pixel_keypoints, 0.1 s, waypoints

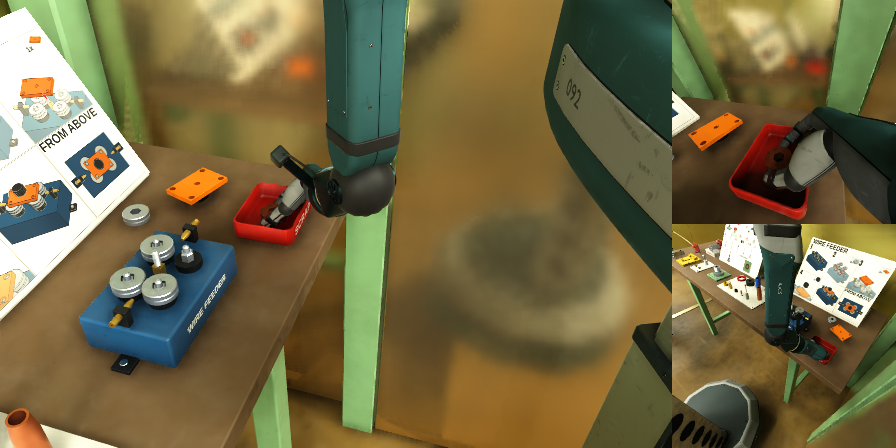R -92 -20 855, -69 47 55, 28 -53 80, 24, tips 14 18 125, 16 70 125, 7 45 63. Base. Camera 523, 0 -79 -61

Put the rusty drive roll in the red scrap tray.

R493417501432493496445466504t501496500i499511501m500499505 B500500500
